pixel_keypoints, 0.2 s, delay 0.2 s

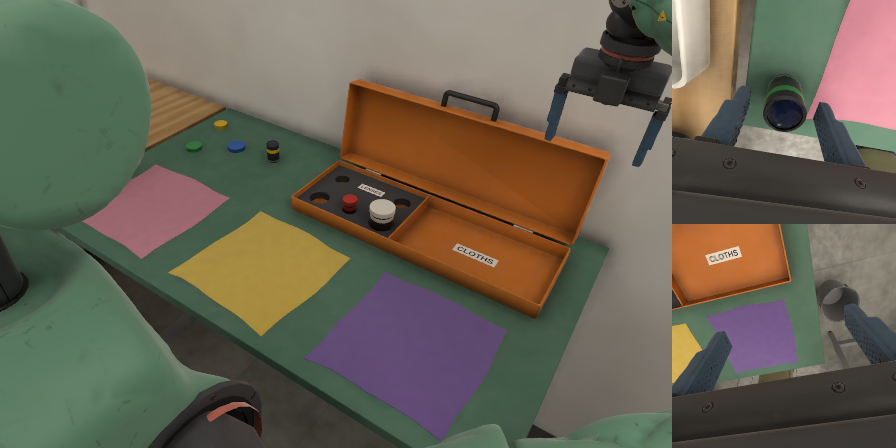R 367 -115 746, -1 78 63, 82 37 -44, 110. L -604 -78 1156, -1 78 63, 82 36 -44, 62. Camera 714, 1 -78 -63

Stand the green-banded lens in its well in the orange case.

R785256499710359500804399500 L209376500
